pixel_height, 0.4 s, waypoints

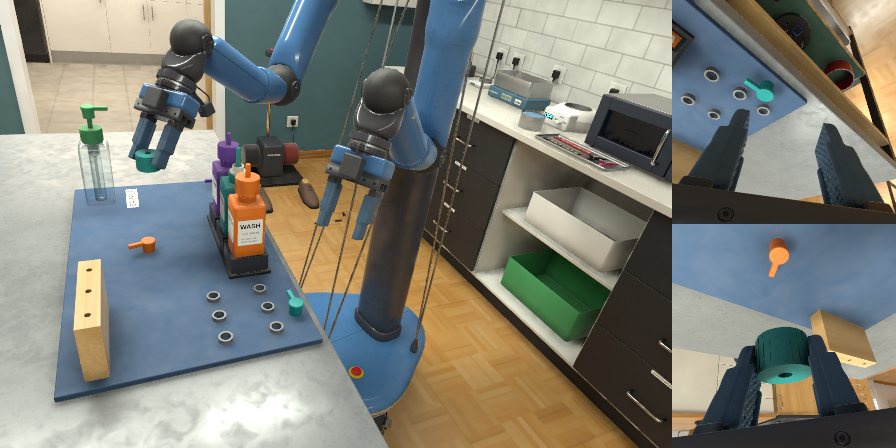R -293 342 766, -23 82 -53, 92 1 -39, 40. L 53 377 655, -21 91 -36, 86 0 -51, 56. Base. Camera 532, 6 50 87, 99 -12 0

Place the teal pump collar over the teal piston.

R218121261501477500495 L341224154 B500500500
